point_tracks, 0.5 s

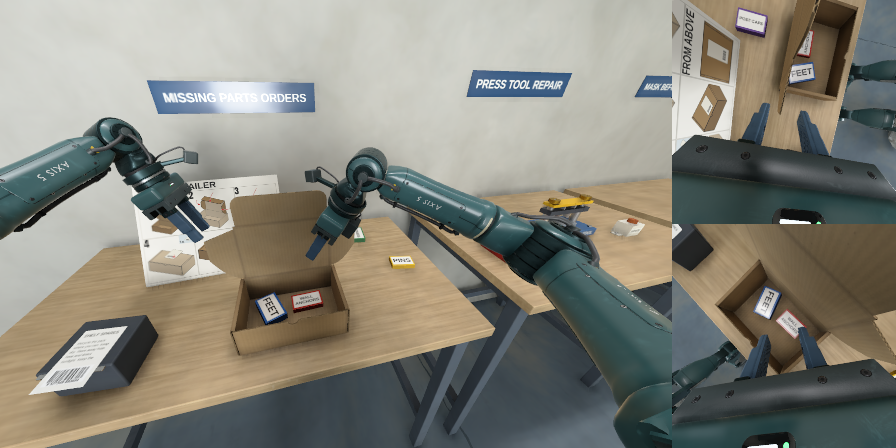R -43 51 492, -45 68 57, 32 -48 82, 40. L -302 14 495, 40 76 51, 22 46 -86, 40. Base. Camera 488, 0 -88 -48
0: (341.3, 206.8, 0.423)
1: (310.1, 254.3, 0.468)
2: (320.6, 238.9, 0.517)
10: (154.2, 183.2, 0.434)
11: (193.8, 236.3, 0.470)
12: (202.2, 223.2, 0.521)
base: (0.000, 0.000, 0.000)

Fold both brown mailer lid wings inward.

0: (374.7, 166.2, 0.477)
1: (350.0, 217.9, 0.504)
2: (347.1, 205.9, 0.555)
10: (154.1, 183.4, 0.435)
11: (193.7, 236.5, 0.470)
12: (202.1, 223.4, 0.521)
